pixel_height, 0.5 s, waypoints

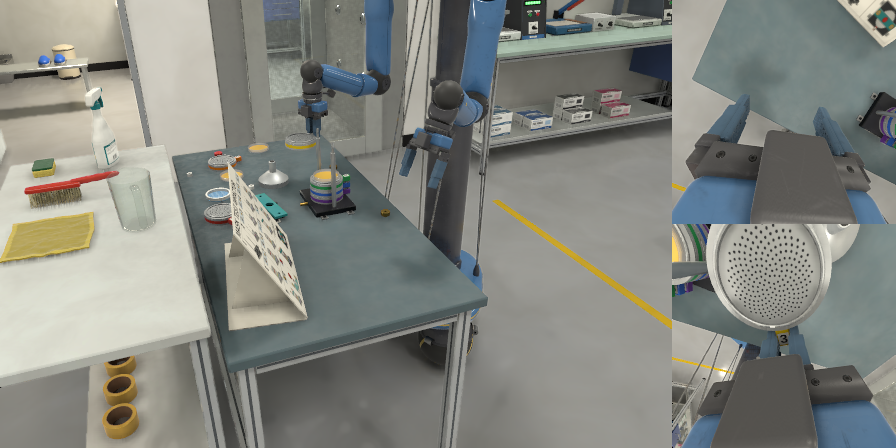R -94 656 1850, -1 100 0, -81 0 59, 17. L 204 597 1333, -34 90 -28, -63 0 78, 93. Base. Camera 822, -1 48 88, 100 2 0

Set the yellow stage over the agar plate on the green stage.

R345136158500535499483 L418176225 B500500500
